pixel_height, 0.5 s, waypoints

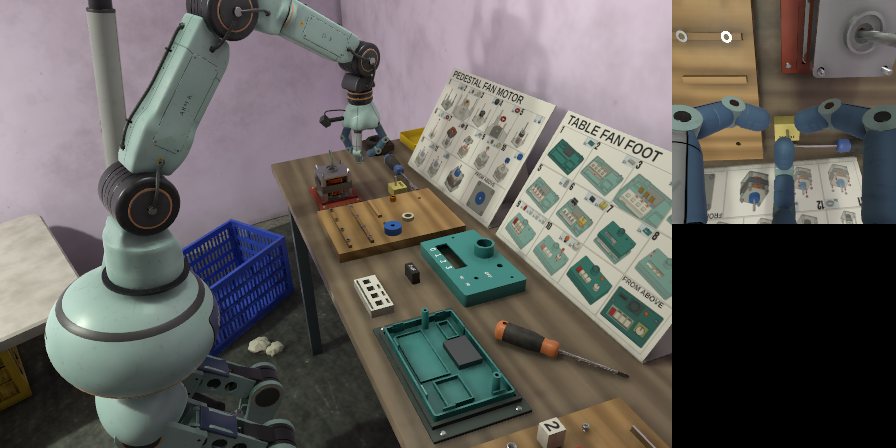R 19 506 1193, -3 100 5, 24 -4 97, 23, tips 0 -22 131, 16 9 130, -16 9 130. Base. Camera 633, -5 50 87, 100 9 0

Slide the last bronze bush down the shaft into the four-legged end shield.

R391183070495500497505t500499502i503502503m497502503 B500500500
